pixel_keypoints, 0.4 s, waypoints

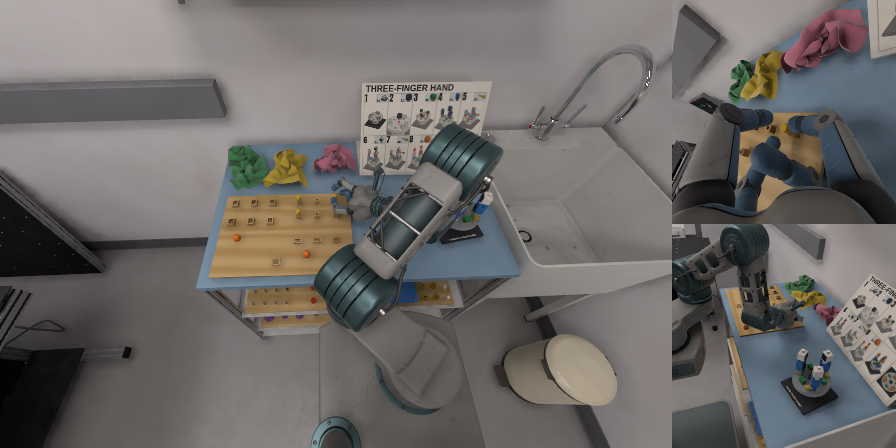R 11 -88 864, -65 -24 72, 34 76 56, 0, tips 0 -33 158, 20 0 158, 0 -24 98, -20 0 157. Base. Head -2 57. Camera 728, 0 -55 -83

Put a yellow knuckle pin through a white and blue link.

R527467507500454507503462507t500500500i500500500m500500501r500500501 B500500500 E499499
